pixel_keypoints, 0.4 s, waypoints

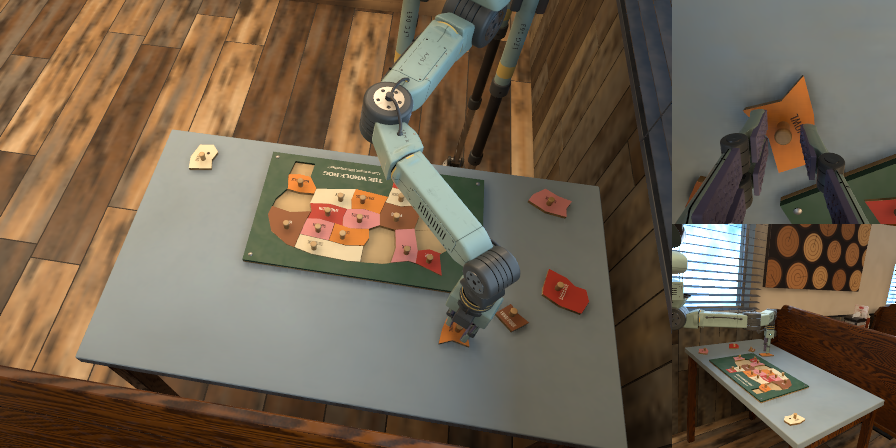R 254 205 1078, 0 51 86, -81 -50 30, 28. Base. Camera 1069, 0 -51 -86

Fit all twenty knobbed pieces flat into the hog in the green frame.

R635616506631658506613641505 B500500500
